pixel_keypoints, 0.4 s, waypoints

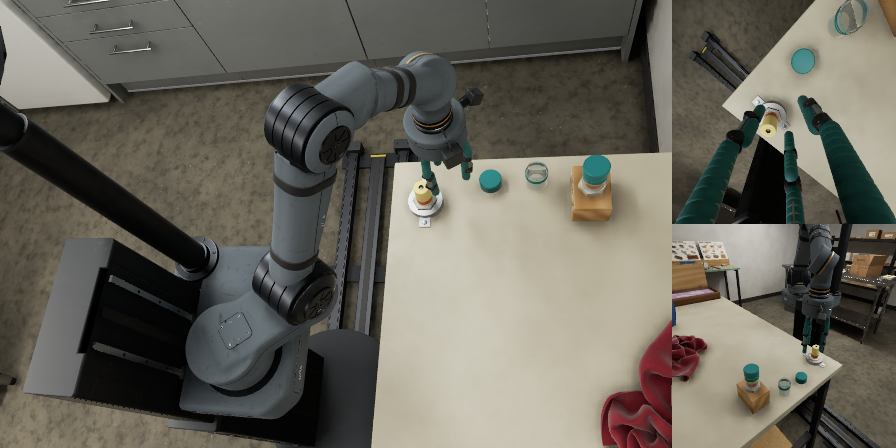R 211 -96 1124, 27 39 88, 96 1 -30, 59. Base. Camera 1116, -28 -39 -88

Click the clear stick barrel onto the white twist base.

R696355479674410479717399483
